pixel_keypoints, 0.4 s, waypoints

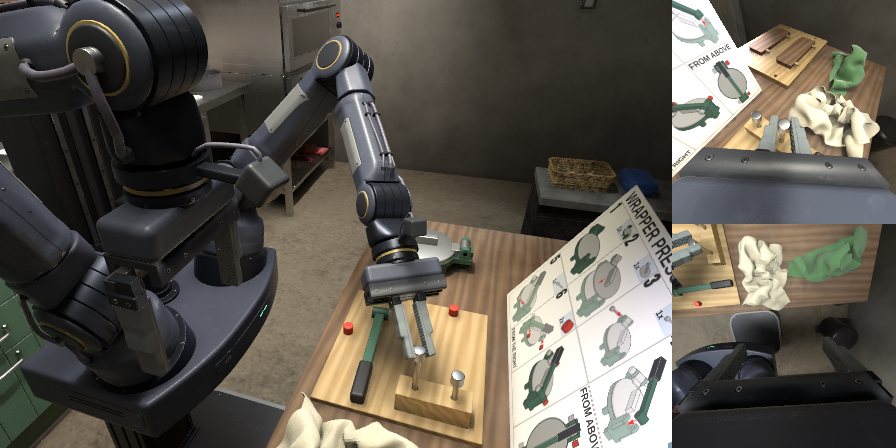R -127 79 396, 1 87 50, -31 48 -82, 110. L 112 170 591, 17 90 -41, -98 11 -16, 17. Base. Camera 562, -1 -87 -50

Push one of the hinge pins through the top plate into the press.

R336450502397567501315705502 L570485488586605491599602493 B500500500
